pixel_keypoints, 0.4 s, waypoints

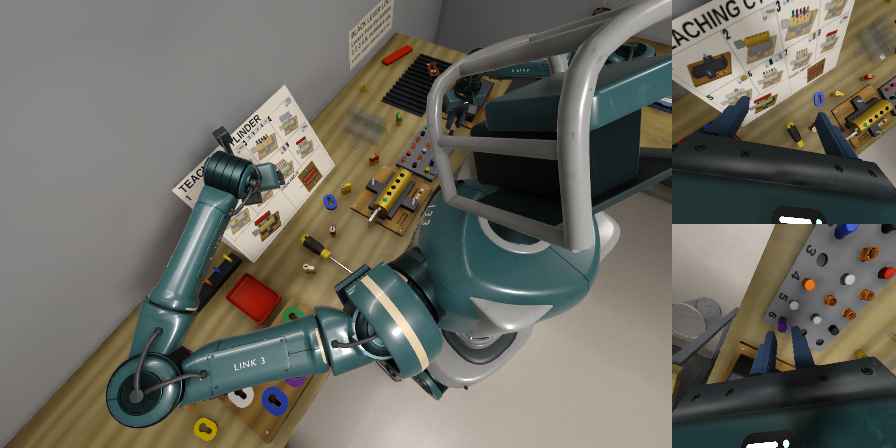R 383 -325 986, 6 47 88, -98 19 -3, 21. L -171 -87 673, -4 -6 100, 98 -20 3, 90. Base. Camera 823, -7 -46 -88

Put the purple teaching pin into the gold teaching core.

R625315525620357522609361523 L409433500
